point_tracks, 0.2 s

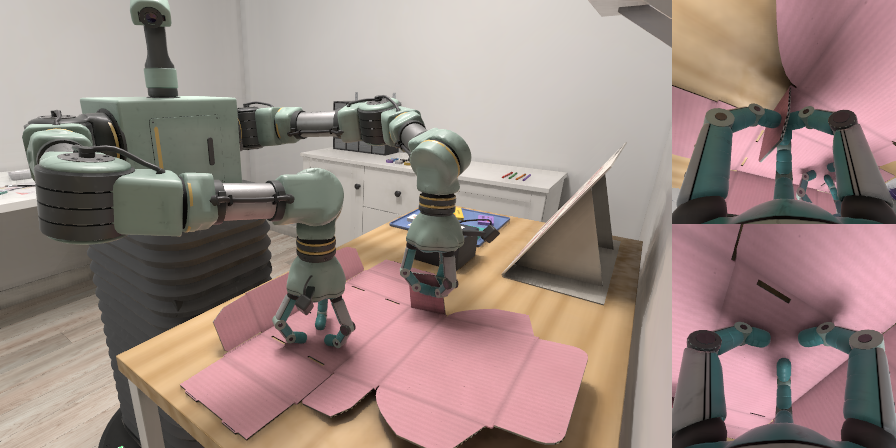R -31 188 651, 0 94 33, -79 -21 58, 35, tips 0 -25 133, 22 13 132, -22 13 133. L 169 124 701, 1 96 27, 37 25 -90, 1, tips 0 7 133, 11 -6 132, -5 -3 134. Base. Camera 396, 1 -94 -33
0: (315.5, 271.1, 0.612)
1: (329.4, 343.3, 0.635)
2: (304.0, 330.9, 0.667)
3: (0.000, -0.025, 0.133)
4: (0.022, 0.013, 0.132)
5: (-0.022, 0.013, 0.133)
10: (434.6, 227.7, 0.668)
11: (433.8, 295.1, 0.691)
12: (426.9, 290.3, 0.710)
13: (0.000, 0.007, 0.133)
14: (0.011, -0.006, 0.132)
15: (-0.005, -0.003, 0.134)
base: (0.000, 0.000, 0.000)

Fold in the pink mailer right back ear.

0: (314.6, 279.4, 0.616)
1: (330.0, 351.9, 0.637)
2: (301.1, 337.3, 0.673)
4: (0.027, 0.017, 0.138)
5: (-0.025, 0.016, 0.138)
10: (426.8, 220.6, 0.681)
11: (425.9, 288.3, 0.698)
12: (419.4, 284.4, 0.716)
13: (0.000, -0.002, 0.125)
14: (-0.002, 0.001, 0.122)
15: (0.010, 0.005, 0.121)
